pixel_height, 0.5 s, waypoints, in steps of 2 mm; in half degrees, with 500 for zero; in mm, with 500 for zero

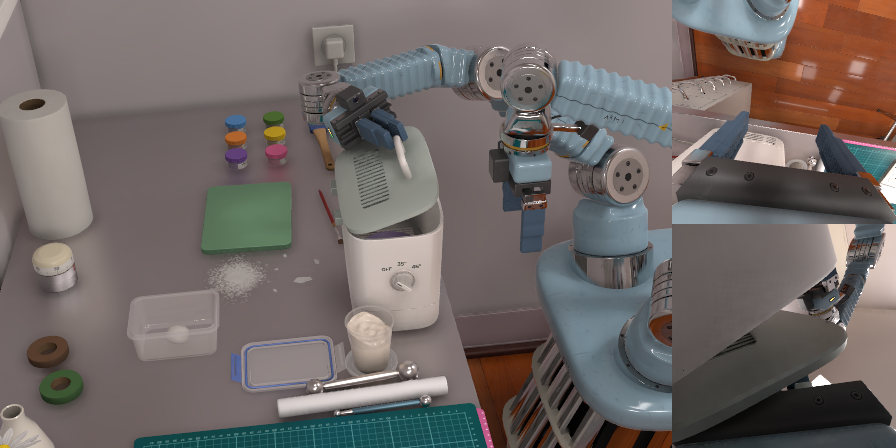R 40 720 1305, 48 -14 -87, 82 -29 50, 13. L 213 811 1198, 0 100 0, 9 0 -100, 94. Camera 1719, -3 55 83, 100 6 0

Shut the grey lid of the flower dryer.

R400145489499500525497 L521221454500500500500
